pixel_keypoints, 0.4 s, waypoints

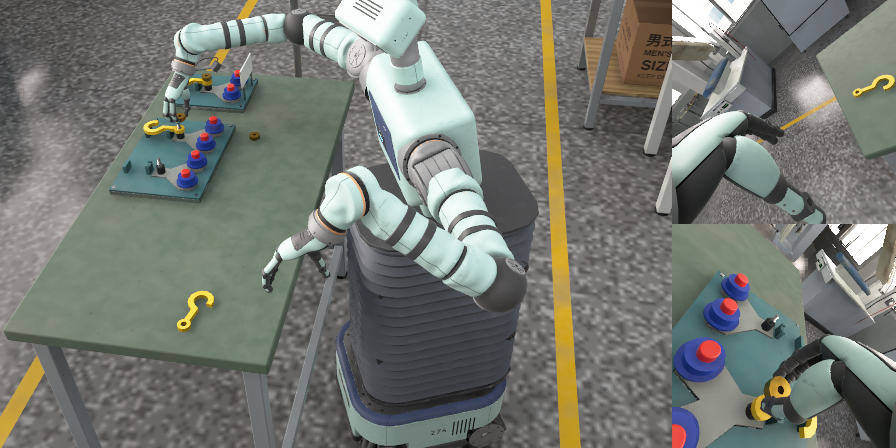R -415 -287 2043, 3 75 66, -58 55 -60, 22, tips 13 21 105, 17 55 105, 4 57 105. L -66 93 1308, 2 75 66, 98 -16 15, 81, tips 13 10 103, 18 -89 104, 3 -89 105. Base. Camera 2022, -2 -75 -66

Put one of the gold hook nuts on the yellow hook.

R334283505345338503338345507t500509498i500495499m500496498 L456501500 B500500500
